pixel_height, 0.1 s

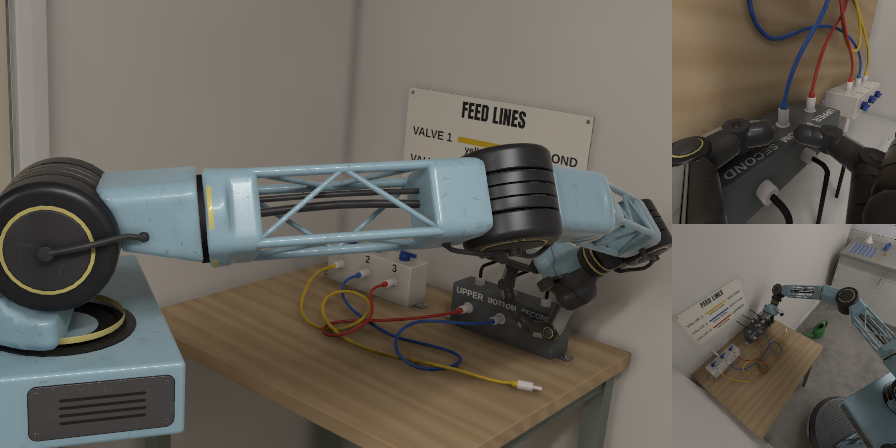R 348 552 1474, -56 69 47, -48 -72 50, 18, tips 0 -22 158, 30 122 159, 0 20 160, -30 124 158. Base. Camera 629, 2 27 96, 100 -6 0

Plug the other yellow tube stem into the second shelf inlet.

R512310080493507501499t500500500i500503498m500500500r500500500 B500500500
